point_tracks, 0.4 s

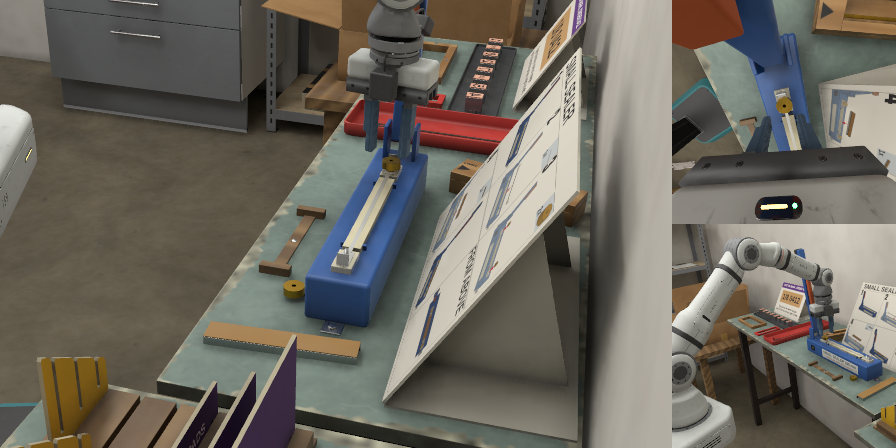R 69 -107 1218, -4 88 48, 92 22 -33, 36. Base. Camera 592, 4 -88 -47
0: (393.2, 57.6, 1.161)
1: (367.2, 139.6, 1.228)
2: (406.3, 147.7, 1.209)
base: (0.000, 0.000, 0.000)

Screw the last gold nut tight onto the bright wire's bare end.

0: (356.1, 75.8, 1.073)
1: (340.0, 159.0, 1.152)
2: (363.1, 176.4, 1.109)
